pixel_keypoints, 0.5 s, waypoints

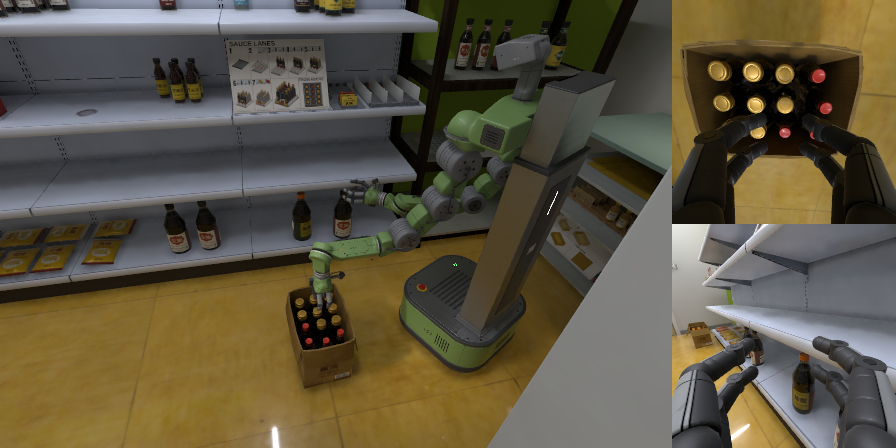R 60 -160 1675, -89 -29 35, 46 -52 72, 64, tips 18 -40 147, 18 40 147, -18 40 146, -18 -40 146. L -57 305 1432, -3 80 60, 28 59 -76, 38, tips 19 27 146, 18 -27 147, -18 -27 147, -18 27 147. Base. Camera 1489, 3 -80 -60

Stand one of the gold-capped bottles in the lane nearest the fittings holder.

R535472520t500500500i500500500m500500500r500500500 L485601530487639529483622528i500500500m500500500r500500500 B500500500
